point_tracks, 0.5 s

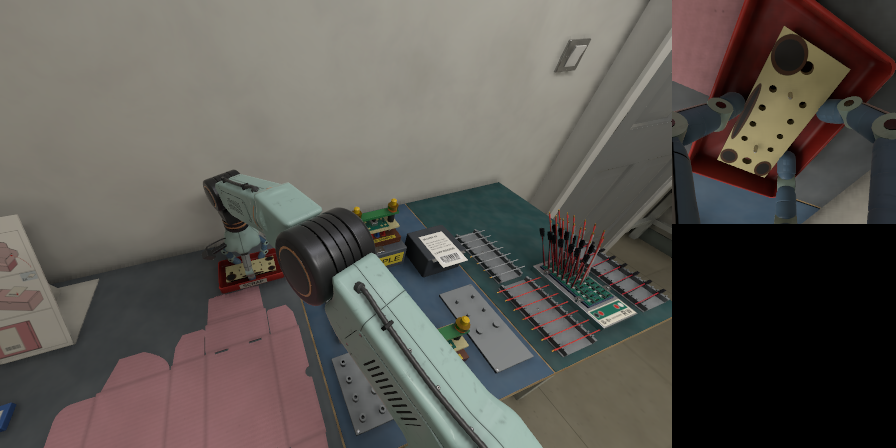R -241 114 760, 0 75 66, -33 -63 70, 64, tips 0 -45 146, 31 21 144, -31 21 145. Base. Camera 611, 0 -75 -66
0: (239.4, 232.5, 0.681)
1: (251.0, 274.9, 0.731)
2: (247.7, 252.9, 0.790)
3: (0.000, -0.045, 0.146)
4: (0.031, 0.021, 0.144)
5: (-0.031, 0.021, 0.145)
base: (0.000, 0.000, 0.000)

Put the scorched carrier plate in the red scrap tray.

0: (239.1, 231.5, 0.679)
1: (250.9, 275.5, 0.725)
2: (247.3, 251.0, 0.791)
3: (0.000, -0.046, 0.146)
4: (0.038, 0.022, 0.147)
5: (-0.039, 0.023, 0.147)
